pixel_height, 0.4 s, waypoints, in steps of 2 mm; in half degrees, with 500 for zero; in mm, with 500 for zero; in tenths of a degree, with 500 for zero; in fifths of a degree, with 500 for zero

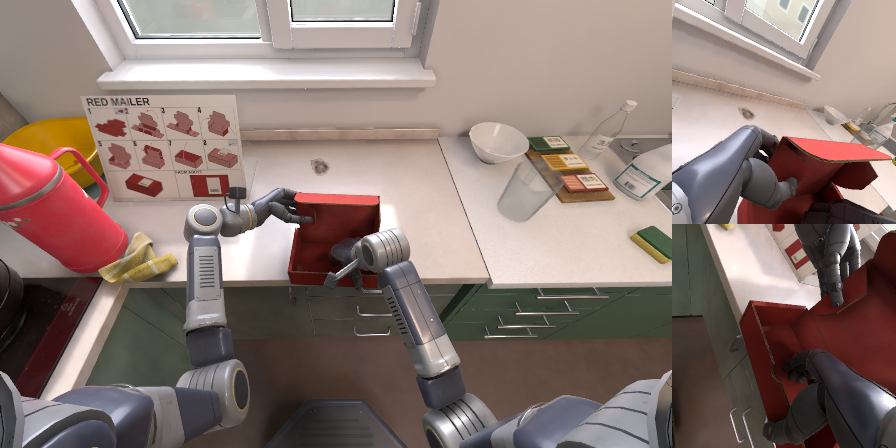R 29 645 344, 10 99 -8, -57 12 81, 72, tips 15 4 124, 21 96 124, 4 87 125, -13 90 121, -27 91 109. L -68 534 449, 88 47 -5, -6 0 -100, 22, tips 16 -30 124, 21 -66 125, 4 -68 124, -13 -64 121, -27 -67 109. Base. Head 0 52. Camera 1467, 0 79 62, 100 0 0

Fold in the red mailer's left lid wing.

R347277405496500496499t500500500i500496501m499502501r500500500l500500500 L307211466500500500478t500490497i500506498m500503500r500503500l499503500 B500500500
